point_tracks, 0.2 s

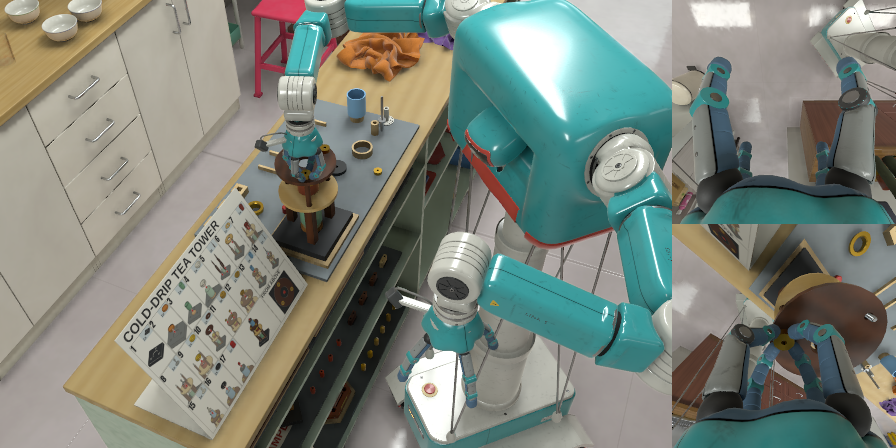R -67 -113 1545, 4 68 73, 43 -67 60, 17, tips 0 -15 123, 15 0 122, 0 16 123, -16 0 123. L 167 200 1040, 5 68 73, -34 -68 65, 126, tips 0 73 123, 73 0 123, 0 -73 123, -73 0 123. Base. Camera 2118, -5 -68 -73
0: (300.0, 129.2, 1.457)
1: (300.4, 177.0, 1.533)
2: (308.2, 166.3, 1.556)
3: (0.000, -0.015, 0.123)
4: (0.015, 0.000, 0.122)
5: (0.000, 0.016, 0.123)
6: (-0.016, 0.000, 0.123)
10: (453.5, 310.5, 0.952)
11: (426.8, 320.2, 1.087)
12: (470.6, 399.8, 0.992)
13: (0.000, 0.073, 0.123)
14: (0.073, 0.000, 0.123)
15: (0.000, -0.073, 0.123)
16: (-0.073, 0.000, 0.123)
base: (0.000, 0.000, 0.000)

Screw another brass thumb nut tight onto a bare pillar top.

0: (299.8, 128.8, 1.457)
1: (300.2, 173.7, 1.540)
2: (308.6, 169.2, 1.548)
3: (0.000, -0.006, 0.118)
4: (0.005, 0.000, 0.117)
5: (0.000, 0.002, 0.116)
6: (-0.003, 0.000, 0.116)
10: (453.7, 310.4, 0.952)
11: (427.0, 320.2, 1.087)
12: (470.8, 399.7, 0.992)
